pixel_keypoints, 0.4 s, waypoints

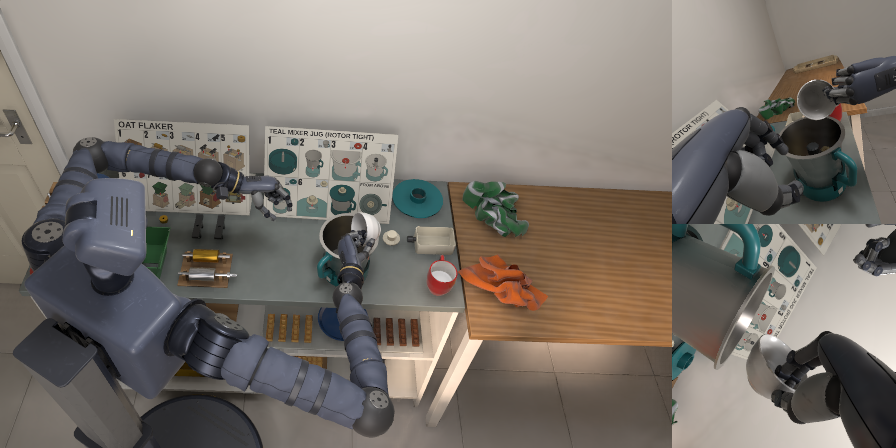R 89 44 1522, 70 -41 59, -69 -60 40, 0, tips 15 41 124, 24 54 125, 6 56 126, -10 43 56, -22 42 51. L -153 -34 1541, 43 74 52, -87 48 4, 20, tips 15 -22 124, 15 -72 125, 6 -43 74, -10 -40 66, -21 -39 60. Base. Camera 1460, 5 -63 -78

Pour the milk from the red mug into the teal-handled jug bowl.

R512546491541530504534519503t504523490i499492497m499487493r500500500l500500500 L422430500t500500500i500500500m500500500r500500500l500500500 B500500500
